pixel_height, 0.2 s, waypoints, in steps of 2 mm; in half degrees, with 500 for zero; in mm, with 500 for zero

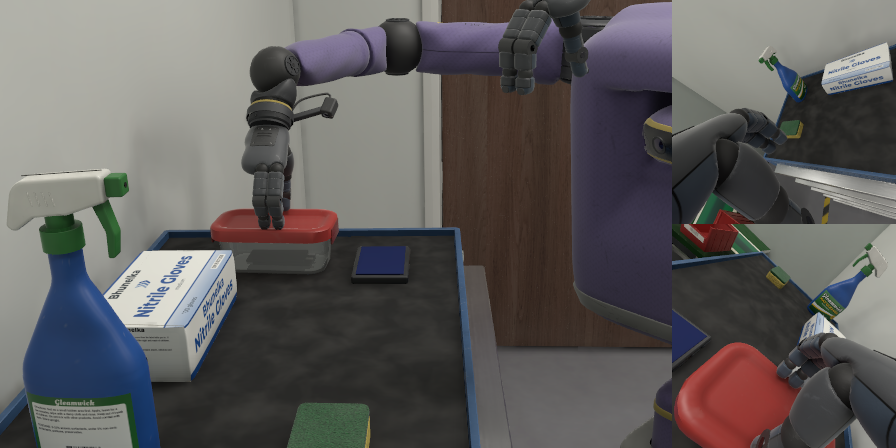R -97 350 1044, -1 100 -2, -18 -2 -98, 59, tips 16 0 105, 26 75 106, 7 75 106. L 213 142 832, 0 100 0, 78 0 63, 83, tips 17 11 104, 26 -92 107, 7 -92 107. Camera 1391, -2 34 94, 100 5 0

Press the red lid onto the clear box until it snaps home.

R275211520500499499495t501507500i500501500m500502500 L547072624
